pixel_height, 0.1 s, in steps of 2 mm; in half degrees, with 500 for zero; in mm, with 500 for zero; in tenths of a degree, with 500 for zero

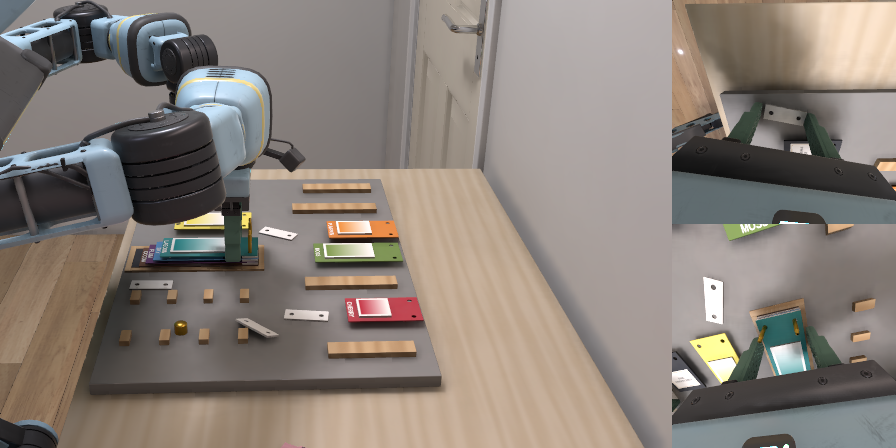R -129 563 1092, -1 100 0, 7 0 -100, 60. L -221 580 1348, 0 100 0, 99 0 -16, 60. Base. Camera 1410, 1 44 90, 100 -3 0

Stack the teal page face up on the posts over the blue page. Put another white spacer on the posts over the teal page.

R233240424500500500505 L195180414500500499488 B500500500
